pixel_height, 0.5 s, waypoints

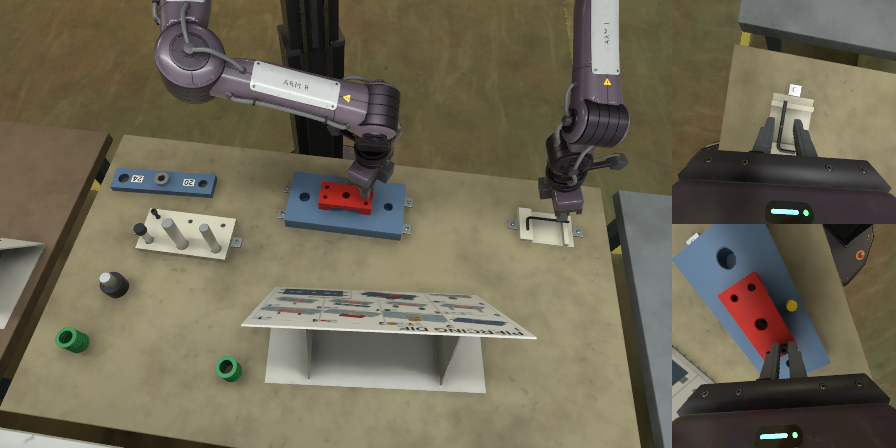R 64 826 519, 0 100 0, 53 0 85, 11. L 474 832 472, 34 94 -2, -6 0 -100, 26. Base. Camera 902, 0 89 47, 100 1 0

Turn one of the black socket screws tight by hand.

R367188077500530500515 L560208069500500500500 B500500500
